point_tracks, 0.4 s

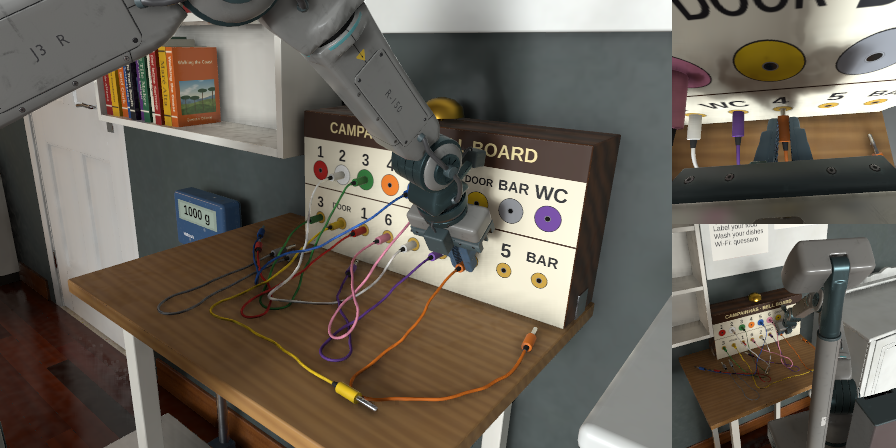R 198 57 835, 37 63 68, 75 23 -62, 12. Camera 394, 1 -95 -32
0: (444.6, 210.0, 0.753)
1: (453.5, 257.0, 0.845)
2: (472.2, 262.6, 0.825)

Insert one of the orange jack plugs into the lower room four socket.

0: (448.0, 209.6, 0.761)
1: (460.8, 256.0, 0.850)
2: (472.3, 259.3, 0.838)
